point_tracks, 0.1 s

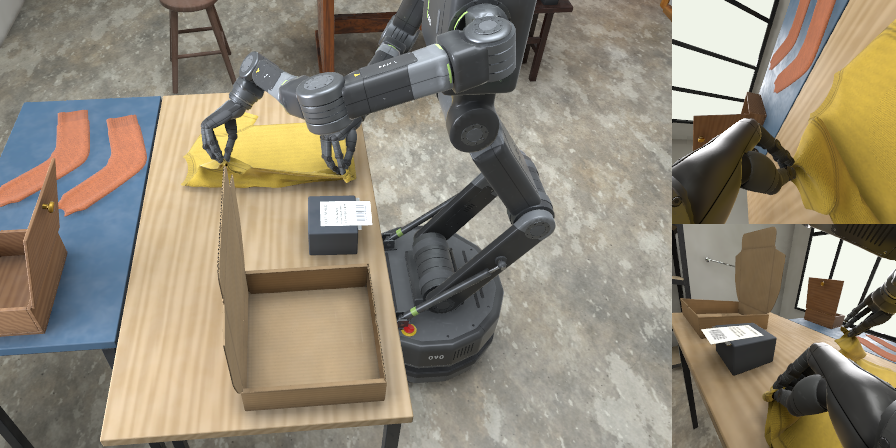R 15 -135 1551, 4 98 18, -78 14 -61, 0, tips 14 40 124, 21 49 125, 2 48 125, -12 47 121, -28 49 109. L -273 -161 1506, 4 96 29, 100 -5 5, 0, tips 16 -36 125, 21 -50 125, 8 -50 125, -12 -47 122, -27 -49 109. Base. Camera 1088, 0 -69 -73
0: (339.4, 118.6, 1.530)
1: (344.4, 167.6, 1.558)
2: (338.1, 168.3, 1.545)
3: (0.014, 0.040, 0.124)
4: (0.021, 0.049, 0.125)
5: (0.002, 0.048, 0.125)
6: (-0.012, 0.047, 0.121)
7: (-0.028, 0.049, 0.109)
10: (216.2, 104.8, 1.471)
11: (224.9, 155.4, 1.506)
12: (216.5, 155.8, 1.505)
13: (0.016, -0.036, 0.125)
14: (0.021, -0.050, 0.125)
15: (0.008, -0.050, 0.125)
16: (-0.012, -0.047, 0.122)
17: (-0.027, -0.049, 0.109)
base: (0.000, 0.000, 0.000)

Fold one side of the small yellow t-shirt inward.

0: (339.9, 119.5, 1.526)
1: (344.8, 168.6, 1.554)
2: (338.5, 169.3, 1.542)
3: (0.021, 0.078, 0.103)
4: (0.018, 0.026, 0.114)
5: (0.005, 0.039, 0.120)
7: (-0.028, 0.048, 0.109)
10: (215.6, 106.7, 1.462)
11: (224.5, 157.5, 1.497)
12: (216.0, 157.9, 1.496)
13: (0.021, -0.076, 0.103)
14: (0.019, -0.028, 0.114)
15: (0.005, -0.040, 0.119)
16: (-0.012, -0.048, 0.122)
